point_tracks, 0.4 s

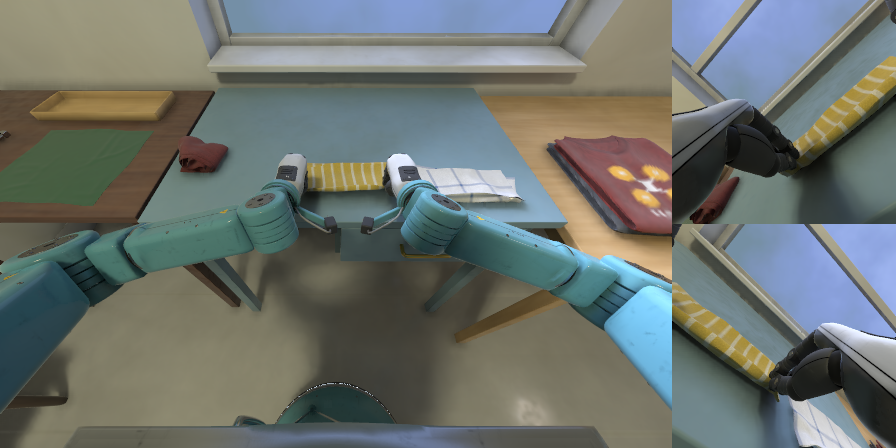R 119 -89 531, 0 9 100, 0 -100 9, 0, tips 17 42 124, 22 51 126, 4 43 123. L -77 -89 532, 0 9 100, 0 100 -9, 0, tips 12 -42 124, 22 -47 125, 2 -48 125. Base. Head 0 54. Camera 1209, 0 -58 -81
0: (403.5, 165.8, 0.411)
1: (388.2, 187.7, 0.530)
2: (388.1, 178.9, 0.531)
3: (0.017, 0.042, 0.124)
4: (0.022, 0.051, 0.126)
5: (0.004, 0.043, 0.123)
10: (290.9, 165.5, 0.412)
11: (300.7, 187.7, 0.531)
12: (300.8, 179.0, 0.532)
13: (0.012, -0.042, 0.124)
14: (0.022, -0.047, 0.125)
15: (0.002, -0.048, 0.125)
base: (0.000, 0.000, 0.000)
head: (-0.001, 0.949)

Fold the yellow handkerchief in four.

0: (402.7, 185.5, 0.418)
1: (387.6, 199.0, 0.538)
2: (387.6, 190.0, 0.538)
3: (0.019, 0.072, 0.109)
4: (0.018, 0.029, 0.115)
5: (0.005, 0.036, 0.119)
10: (291.7, 185.2, 0.418)
11: (301.3, 198.9, 0.538)
12: (301.3, 189.9, 0.538)
13: (0.019, -0.074, 0.108)
14: (0.018, -0.028, 0.115)
15: (0.005, -0.039, 0.119)
head: (0.001, 0.948)
